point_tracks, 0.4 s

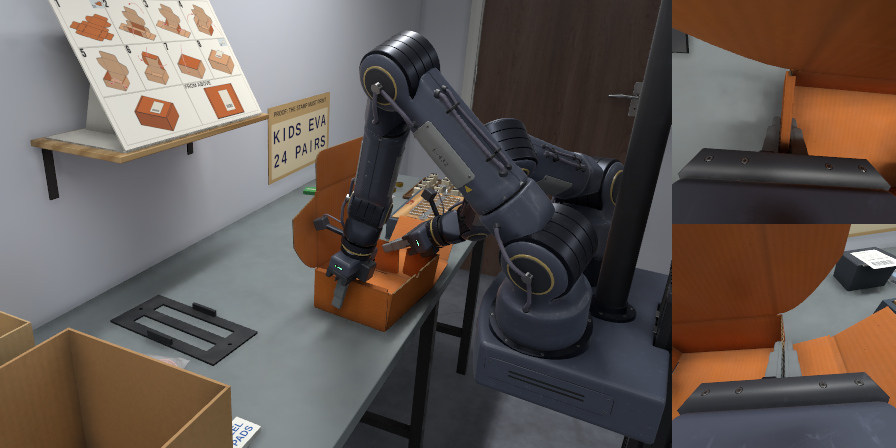R 126 54 1350, -76 27 59, 52 -29 80, 2. L 9 156 1176, -25 85 47, 54 -29 79, 10. Base. Camera 613, 3 -93 -37
0: (432.0, 232.5, 1.280)
1: (386.3, 247.3, 1.341)
2: (390.5, 244.3, 1.359)
10: (354.7, 250.9, 1.119)
11: (343.2, 295.9, 1.188)
12: (335.5, 301.6, 1.164)
base: (0.000, 0.000, 0.000)

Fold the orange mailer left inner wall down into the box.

0: (431.8, 234.0, 1.281)
1: (386.3, 248.9, 1.343)
2: (390.0, 246.1, 1.359)
10: (354.1, 261.4, 1.128)
11: (342.6, 306.2, 1.195)
12: (335.7, 311.4, 1.173)
